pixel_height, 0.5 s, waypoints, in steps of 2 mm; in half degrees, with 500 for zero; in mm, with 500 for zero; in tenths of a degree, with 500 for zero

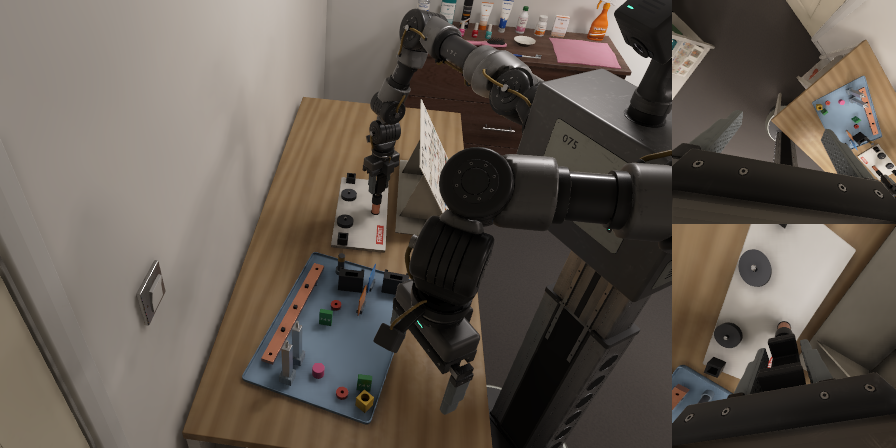R 186 1051 1391, 0 100 0, 80 0 60, 45. L 144 614 419, 0 100 0, -46 0 89, 110. Base. Camera 1952, 3 66 75, 100 -5 0

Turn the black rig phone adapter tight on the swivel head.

R377186450500506500479 L422366669
